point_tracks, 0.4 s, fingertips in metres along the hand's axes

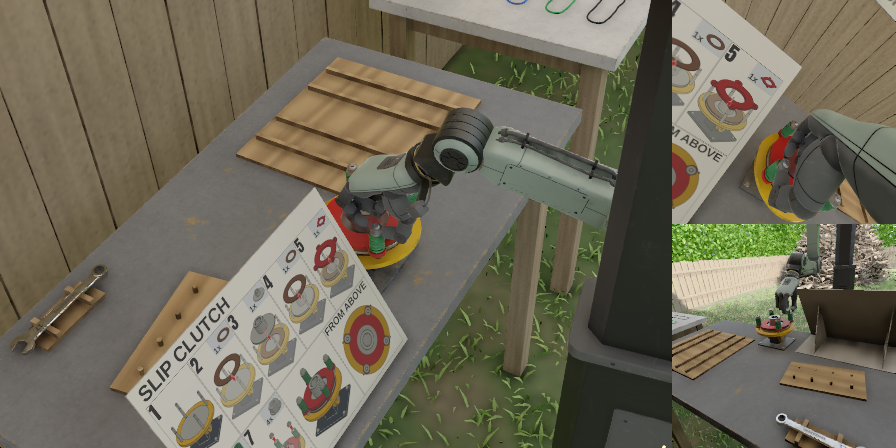R 63 11 1447, 2 70 72, -83 -39 40, 13, tips 22 33 128, 23 79 130, 8 52 89, -13 49 80. Base. Camera 1149, -6 -72 -69
0: (376.1, 173.9, 1.361)
1: (383.9, 234.2, 1.440)
2: (366.0, 225.9, 1.453)
3 thumb: (0.022, 0.033, 0.128)
4 index: (0.023, 0.079, 0.130)
5 middle: (0.008, 0.052, 0.089)
6 ring: (-0.013, 0.049, 0.080)
base: (0.000, 0.000, 0.000)

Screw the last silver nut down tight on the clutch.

0: (376.2, 172.5, 1.363)
1: (384.9, 231.5, 1.444)
2: (363.8, 229.0, 1.448)
